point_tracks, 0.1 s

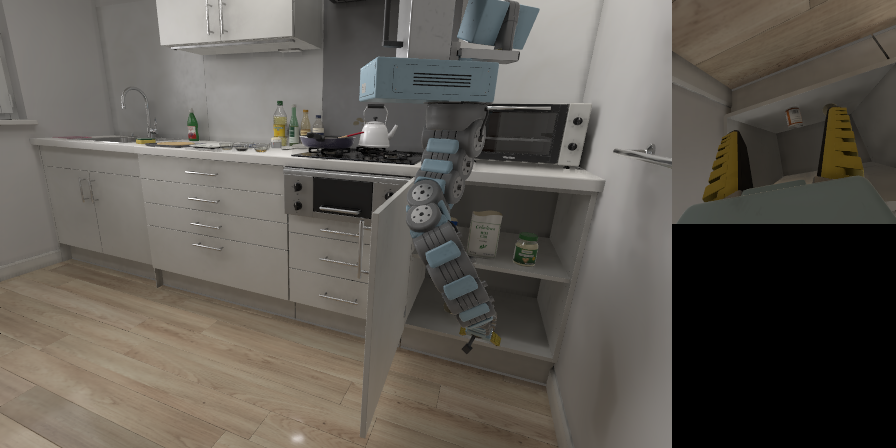R 533 419 1310, 35 49 80, -86 -17 48, 92. Base. Camera 920, 2 -96 -29
0: (478.0, 327.9, 1.214)
1: (495.0, 340.8, 1.283)
2: (463.2, 331.2, 1.336)
base: (0.000, 0.000, 0.000)

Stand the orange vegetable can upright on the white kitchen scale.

0: (477.3, 332.4, 1.219)
1: (494.3, 345.0, 1.288)
2: (462.6, 335.3, 1.342)
